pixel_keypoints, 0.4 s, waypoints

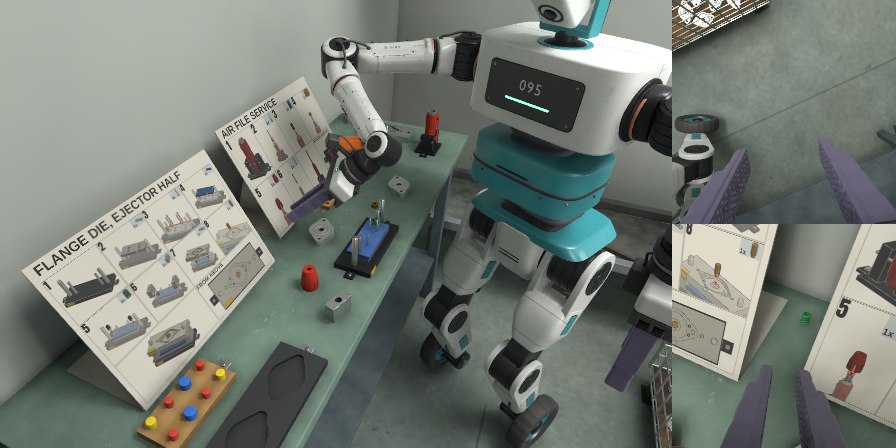R -93 -28 1046, -73 48 48, 13 -59 80, 23. L 402 191 626, 1 80 59, -67 44 -59, 67. Base. Camera 706, -1 -80 -59

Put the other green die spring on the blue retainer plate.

R470472502427496515437482512 L823613500777734500795676500 B500500500
